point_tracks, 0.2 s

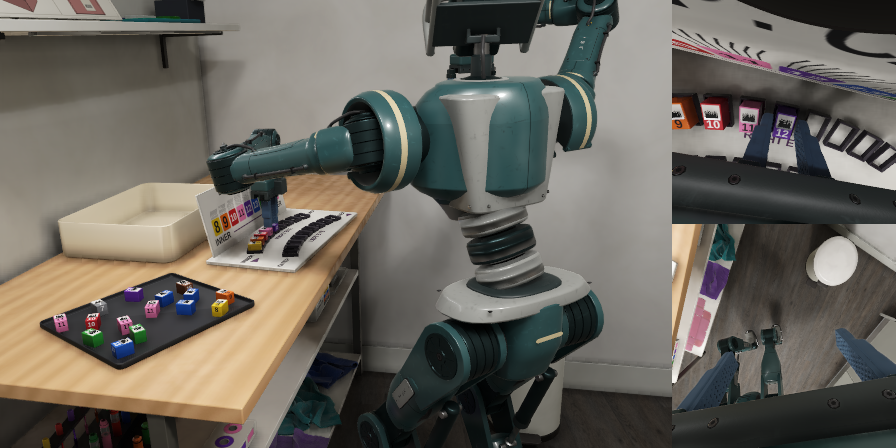R 356 -326 1625, 4 96 29, 89 -17 43, 110. L -167 -6 1583, 4 96 29, 33 -29 90, 25. Base. Camera 1314, -4 -96 -29
0: (471.0, 52.5, 1.590)
1: (450.0, 101.6, 1.597)
2: (488.9, 97.6, 1.653)
10: (266.6, 175.2, 1.547)
11: (273.6, 218.3, 1.603)
12: (266.2, 223.3, 1.562)
base: (0.000, 0.000, 0.000)

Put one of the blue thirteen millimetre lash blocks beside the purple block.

0: (471.1, 52.5, 1.590)
1: (450.0, 101.6, 1.597)
2: (488.9, 97.6, 1.653)
10: (265.3, 167.0, 1.536)
11: (272.5, 210.7, 1.591)
12: (265.0, 215.6, 1.551)
